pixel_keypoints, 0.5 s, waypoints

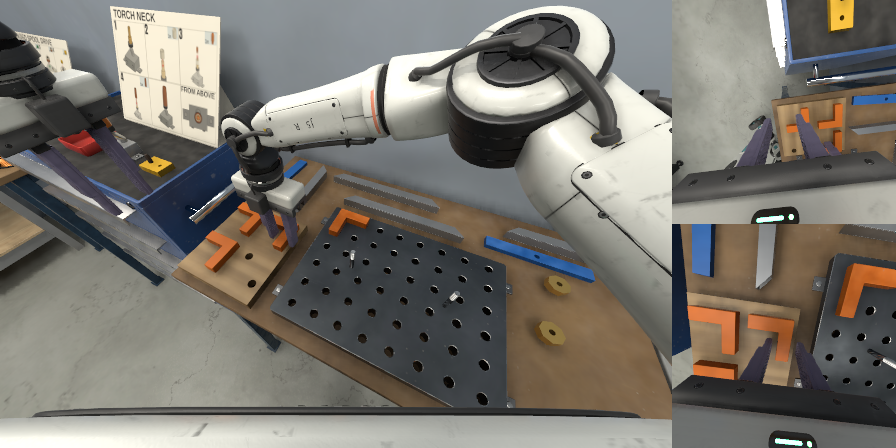R -123 28 522, 0 64 77, 90 34 -28, 44. L -351 -46 377, 0 64 77, 43 -69 58, 44. Base. Head 0 50. Camera 1316, 0 -64 -77

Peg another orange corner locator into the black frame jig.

R435464509443516496451522518 L225354500 B500500500
